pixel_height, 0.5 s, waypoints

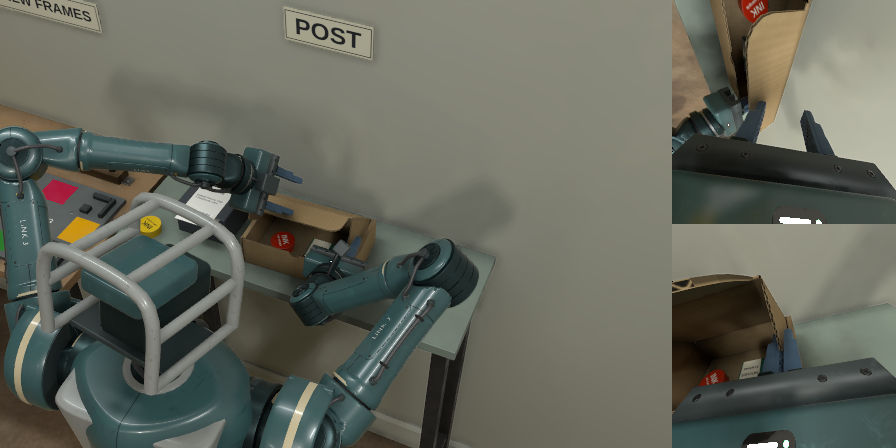R 31 1176 1129, 37 18 91, 92 4 -39, 2. L -88 1053 1133, 62 69 37, 28 -64 72, 50. Base. Camera 1266, 0 71 71, 100 0 0

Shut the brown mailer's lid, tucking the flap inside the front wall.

R352241091498499502501 L292211161511500497501 B500500500
